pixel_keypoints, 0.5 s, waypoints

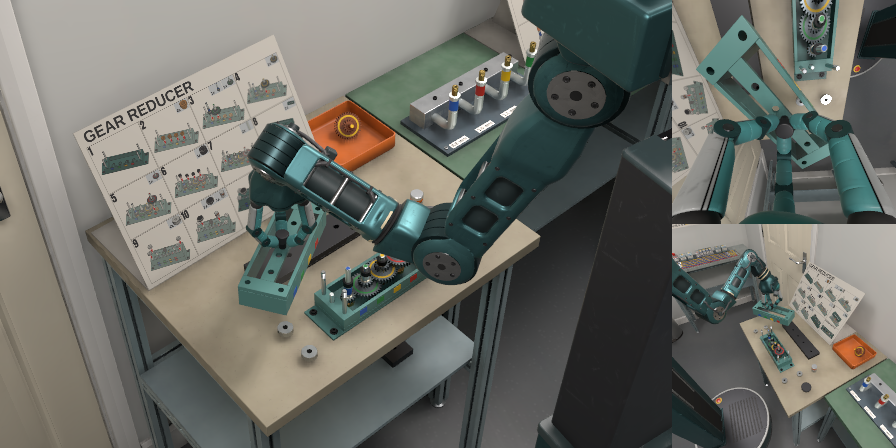R -85 18 1488, 0 71 71, 9 70 -71, 15, tips 0 -15 151, 14 8 151, -13 8 151. Base. Camera 1243, -1 -71 -71

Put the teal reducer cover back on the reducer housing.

R539415524542489521534506525t500522487i470483477m527484479 B500500500
